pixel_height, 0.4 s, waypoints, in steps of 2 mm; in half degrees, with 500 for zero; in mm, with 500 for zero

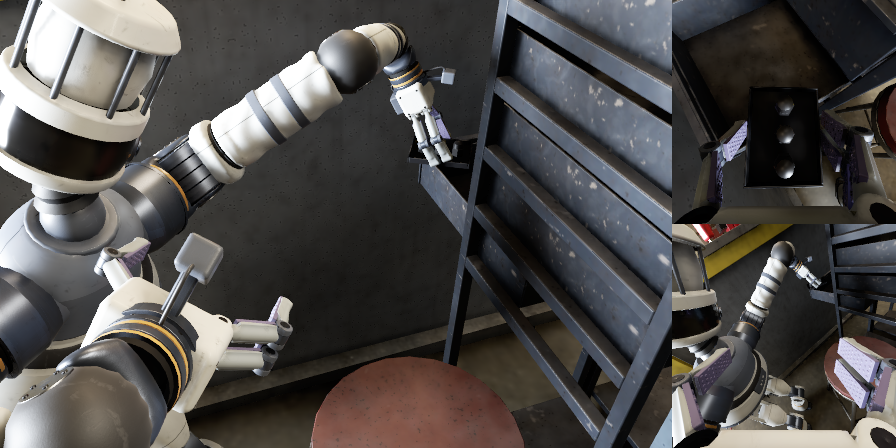R -114 365 385, 7 41 91, 88 41 -25, 120. L 207 615 1041, 49 86 -16, -24 -4 -97, 89. Camera 1499, 0 61 79, 100 1 0

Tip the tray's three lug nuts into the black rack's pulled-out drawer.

R208283567 L442144442501503501490
